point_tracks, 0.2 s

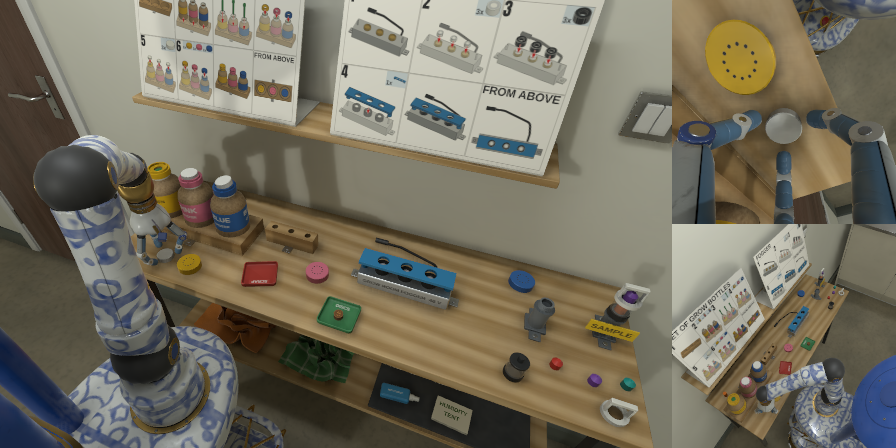R -447 70 1014, 1 74 67, -99 11 -11, 54, tips 0 -35 146, 31 18 146, -30 17 146. Base. Camera 747, 0 -75 -66
0: (147.2, 214.7, 0.933)
1: (177.2, 248.2, 1.018)
2: (147.4, 251.5, 1.010)
3: (0.000, -0.035, 0.146)
4: (0.031, 0.018, 0.146)
5: (-0.030, 0.017, 0.146)
base: (0.000, 0.000, 0.000)

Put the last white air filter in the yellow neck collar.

0: (148.1, 217.0, 0.938)
1: (176.5, 250.3, 1.022)
2: (149.6, 253.3, 1.015)
3: (0.000, -0.030, 0.145)
4: (0.026, 0.015, 0.145)
5: (-0.025, 0.014, 0.145)
